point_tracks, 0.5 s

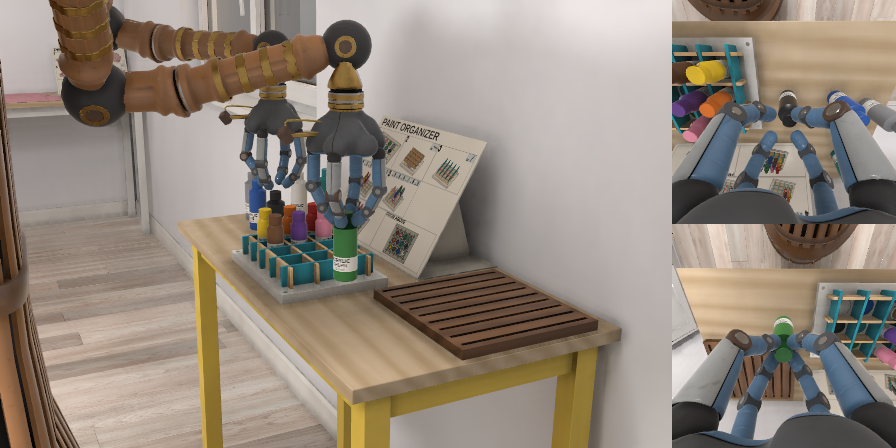R 16 -15 1334, 0 96 27, 33 -25 91, 20, tips 0 -20 178, 19 0 179, 0 20 179, -20 0 178. L -137 -99 1737, -1 96 27, -94 -10 32, 37, tips 0 28 178, 28 0 179, 0 -28 179, -28 0 179. Base. Camera 1351, 0 -96 -27
0: (344.7, 144.3, 1.303)
1: (340.4, 216.8, 1.316)
2: (347.8, 211.2, 1.353)
3: (0.000, -0.020, 0.178)
4: (0.019, 0.000, 0.179)
5: (0.000, 0.020, 0.179)
6: (-0.020, 0.000, 0.178)
10: (272.4, 124.6, 1.704)
11: (261.7, 177.5, 1.746)
12: (285.0, 179.4, 1.728)
13: (0.000, 0.028, 0.178)
14: (0.028, 0.000, 0.179)
15: (0.000, -0.028, 0.179)
16: (-0.028, 0.000, 0.179)
base: (0.000, 0.000, 0.000)

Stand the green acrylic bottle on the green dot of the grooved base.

0: (337.9, 131.2, 1.412)
1: (335.5, 197.3, 1.433)
2: (339.9, 194.3, 1.455)
3: (0.000, -0.007, 0.171)
4: (-0.001, 0.000, 0.168)
5: (0.000, 0.001, 0.168)
6: (-0.002, 0.000, 0.168)
10: (272.7, 124.8, 1.716)
11: (262.5, 177.4, 1.758)
12: (285.7, 179.1, 1.739)
15: (0.000, -0.029, 0.178)
